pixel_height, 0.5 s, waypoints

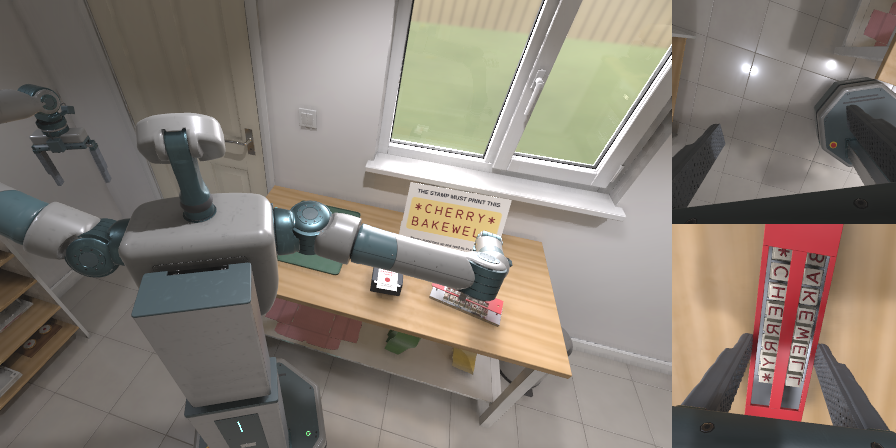R 531 1036 778, -1 100 0, -47 0 -88, 65. L -783 655 893, 0 100 0, 98 0 18, 128. Base. Camera 1112, 3 67 74, 100 -4 0

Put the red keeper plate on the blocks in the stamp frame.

R465294055500500499490 L083178457500500500500 B500500500
